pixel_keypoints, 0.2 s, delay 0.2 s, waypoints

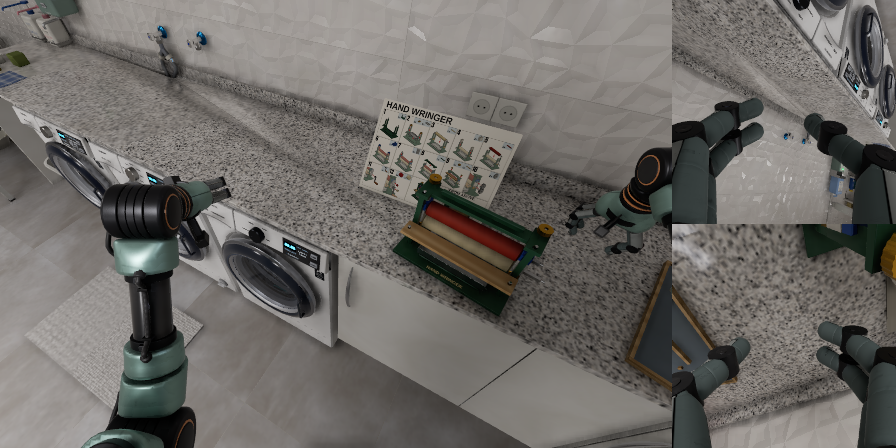R 560 29 677, 18 47 86, -60 -64 48, 56, tips 0 -37 146, 12 36 147, -12 36 146. L -263 -58 628, -8 -18 98, -94 34 -1, 34, tips 0 26 145, 12 -25 147, -12 -25 147. Base. Head 0 49. Camera 757, 0 -66 -75

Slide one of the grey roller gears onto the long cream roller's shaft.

R824572535796640502771588525t500500500i500500500m500499500 L345464500355463500383448501t500500500i500500500m500500500 B500500500 E499500
